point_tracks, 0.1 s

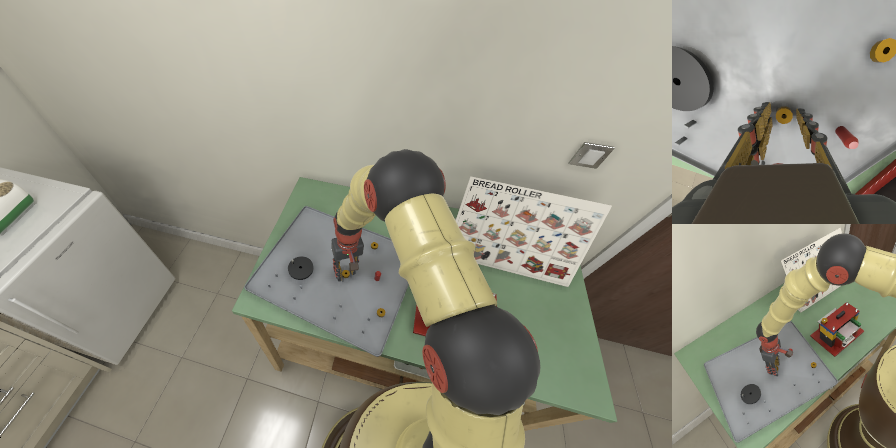R 34 164 1067, -1 62 78, 97 -19 16, 41. Base. Camera 974, 0 -62 -79
0: (346.1, 251.3, 0.973)
1: (336.4, 272.3, 1.063)
2: (353.4, 268.5, 1.072)
base: (0.000, 0.000, 0.000)

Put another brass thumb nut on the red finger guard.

0: (346.1, 252.0, 0.975)
1: (342.0, 271.5, 1.068)
2: (347.9, 270.2, 1.071)
